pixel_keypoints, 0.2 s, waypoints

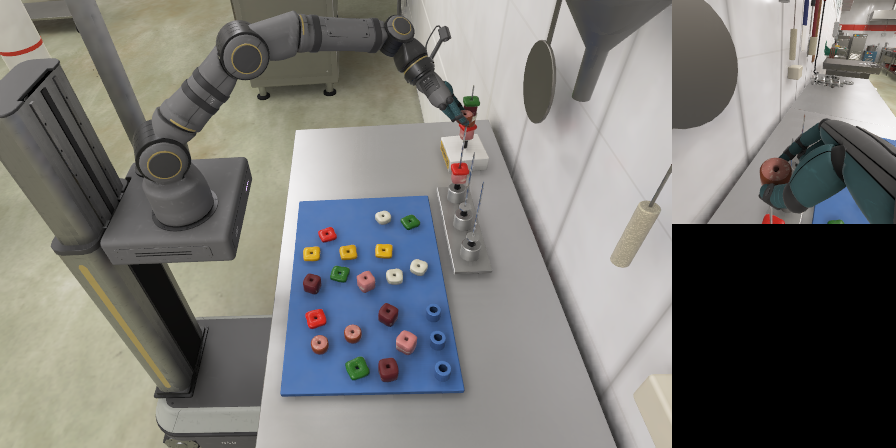R 263 -223 965, 72 49 48, -2 71 -70, 16, tips 13 20 104, 13 58 105, 5 38 53. Base. Camera 794, -7 -70 -71

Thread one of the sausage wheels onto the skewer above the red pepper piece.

R593291507628340502630349513t500508499i501493499m500500501 B500500500
